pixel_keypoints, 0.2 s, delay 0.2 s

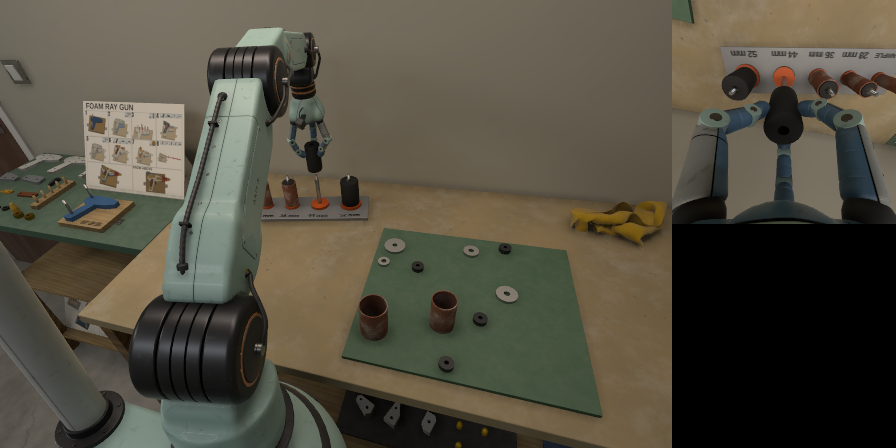R -64 -199 1017, 9 78 62, -81 -30 50, 36, tips 0 -26 146, 23 13 146, -22 13 146. Base. Camera 664, -9 -78 -62

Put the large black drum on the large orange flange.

R470337516483402518471396511t500519491i474485485m525486486 B500500500
